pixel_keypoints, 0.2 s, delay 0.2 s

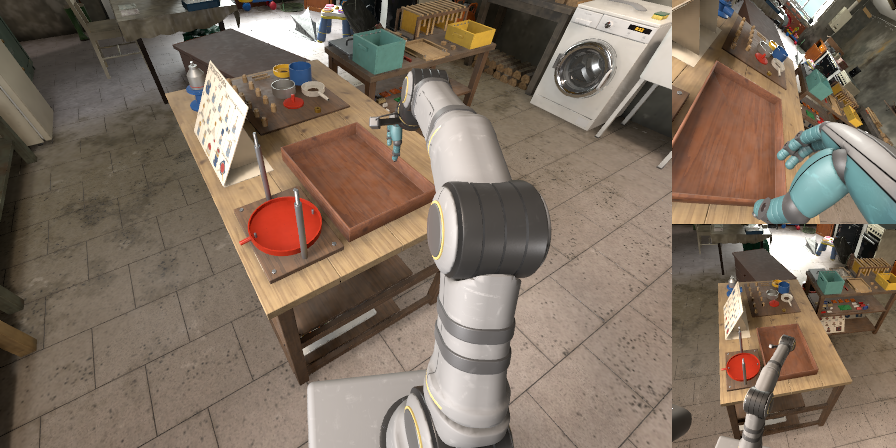R 134 -175 716, 0 66 76, 0 -76 66, 46, tips 12 10 104, 18 69 105, 3 69 105. Base. Head -6 49. Camera 741, 0 -66 -75

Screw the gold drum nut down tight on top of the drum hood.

R564313501t500500500i500500500m500501500 B513374574
